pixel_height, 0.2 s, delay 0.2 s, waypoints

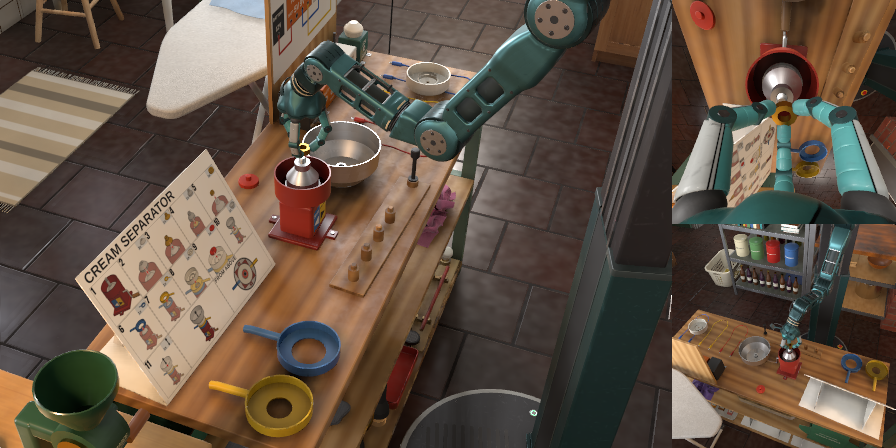R -56 1057 1488, 1 100 0, 68 0 -74, 24, tips 0 -20 151, 18 10 151, -18 10 151. Base. Camera 1290, 1 65 76, 100 -1 0

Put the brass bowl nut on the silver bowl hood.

R301145230500500500485t500520489i474485483m526485483 B500500499
